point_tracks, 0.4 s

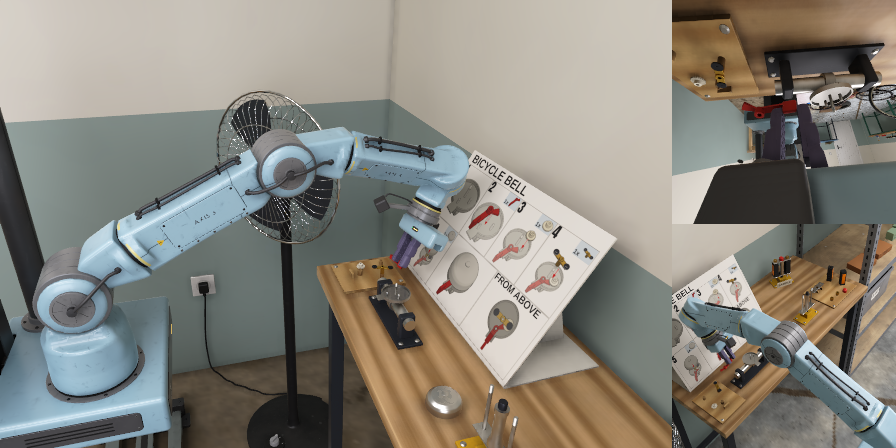R 128 67 1061, -44 88 20, 45 40 -79, 14. Camera 642, 1 -89 -45
0: (426.5, 203.4, 1.038)
1: (394.0, 252.3, 1.075)
2: (403.2, 259.8, 1.048)

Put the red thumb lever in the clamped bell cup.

0: (417.3, 190.5, 0.988)
1: (392.3, 243.5, 1.039)
2: (394.2, 249.1, 1.012)
